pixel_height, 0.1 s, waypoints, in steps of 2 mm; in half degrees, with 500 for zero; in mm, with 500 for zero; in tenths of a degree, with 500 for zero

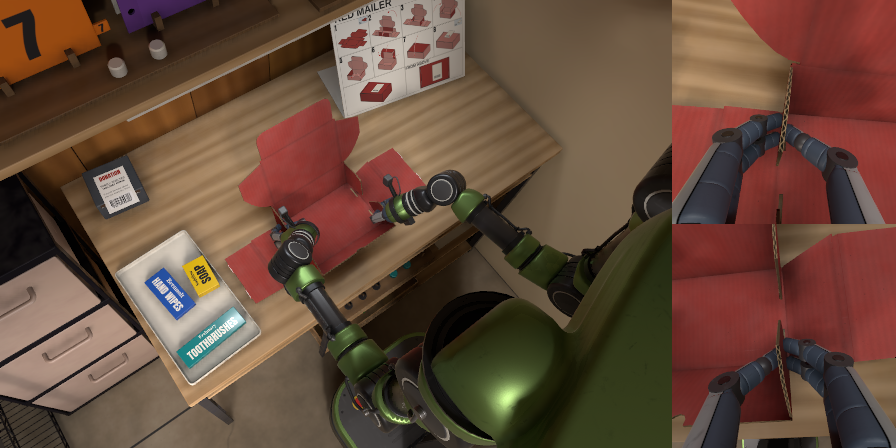R 211 1214 605, -26 90 35, 80 0 60, 0, tips 0 -7 144, 12 6 146, -12 7 146. L -35 1233 553, -34 79 50, 81 -3 59, 0, tips 0 5 143, 12 -8 147, -12 -9 147. Base. Camera 2094, 7 90 42, 100 -8 0

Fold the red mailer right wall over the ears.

R375207435474500481500t500524484i500479489m500478488 L284229430501500500500t500478487i500517492m500527485 B500500500
